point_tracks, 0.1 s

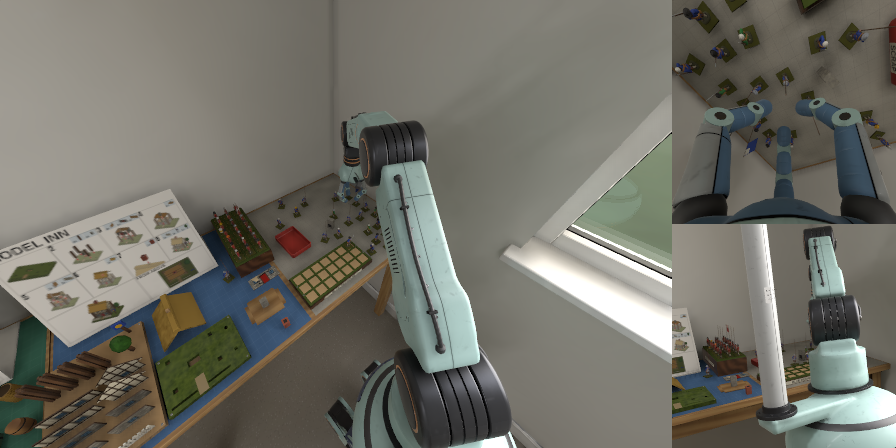R 55 -108 881, 0 70 71, -96 -21 21, 32, tips 0 -24 147, 21 12 146, -21 12 146. Base. Head -41 46. Camera 698, 0 -70 -72
0: (350.5, 168.9, 0.795)
1: (355.5, 196.8, 0.876)
2: (342.6, 194.4, 0.886)
3: (0.000, -0.024, 0.147)
4: (0.021, 0.012, 0.146)
5: (-0.021, 0.012, 0.146)
base: (0.000, 0.000, 0.000)
head: (-0.713, 0.801)

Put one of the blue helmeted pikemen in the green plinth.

0: (350.1, 173.6, 0.801)
1: (354.3, 200.8, 0.882)
2: (343.1, 198.6, 0.892)
3: (0.000, -0.023, 0.147)
4: (0.020, 0.011, 0.146)
5: (-0.020, 0.011, 0.146)
